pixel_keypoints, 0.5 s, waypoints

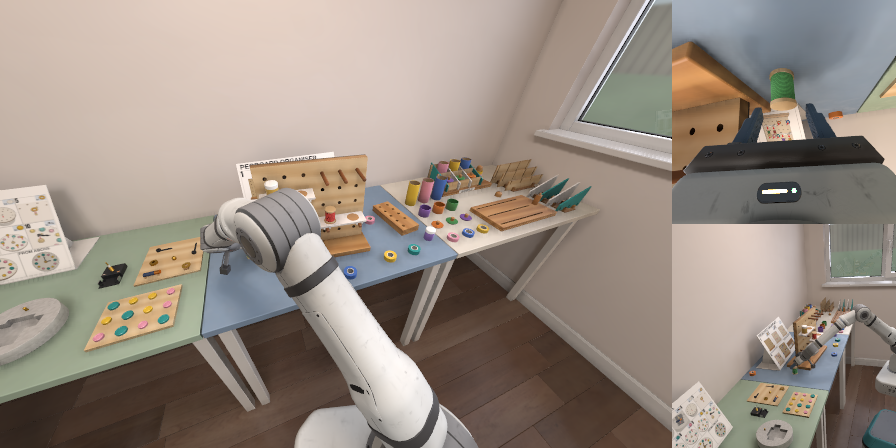R -323 72 821, 0 15 99, -100 0 0, 62. Base. Head -5 37. Camera 614, 0 -80 -60

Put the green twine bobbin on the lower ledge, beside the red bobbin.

R400537533 B500500500
